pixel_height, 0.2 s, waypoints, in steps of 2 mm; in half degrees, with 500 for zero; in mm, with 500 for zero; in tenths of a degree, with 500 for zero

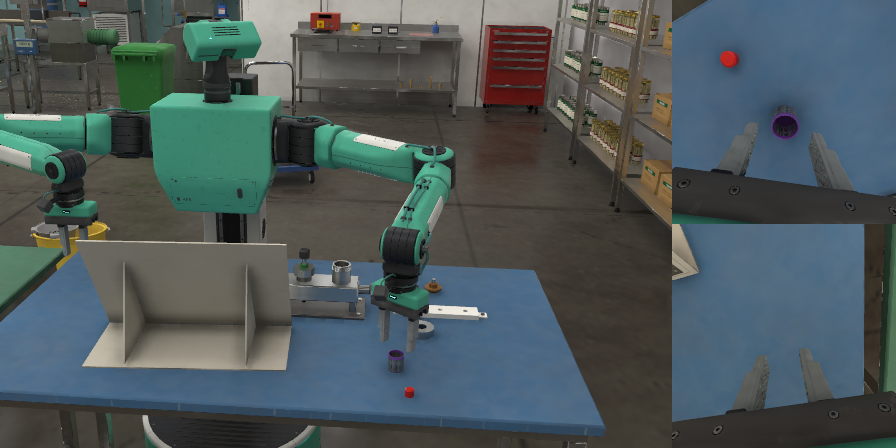R -614 662 1593, 1 100 0, -100 1 8, 33. L 139 726 1294, 0 100 -1, -77 0 64, 55. Base. Camera 1634, 1 34 94, 100 -2 0

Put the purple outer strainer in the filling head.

R075249486 L396345448
